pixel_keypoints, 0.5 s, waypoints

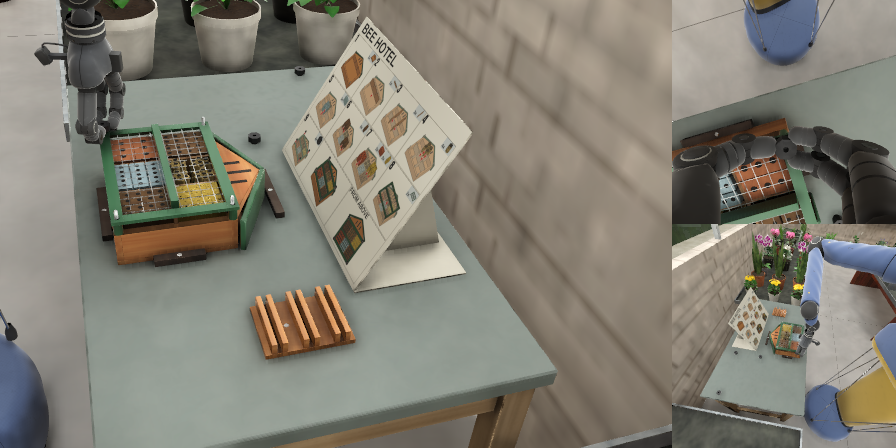R -405 -160 1279, -6 77 63, 3 -63 77, 11, tips 0 -19 158, 15 14 159, -15 15 160. Base. Camera 754, 7 -80 -60

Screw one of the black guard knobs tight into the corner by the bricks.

R255267502262363506272359495t500509496i500493496m500492496 B500500500
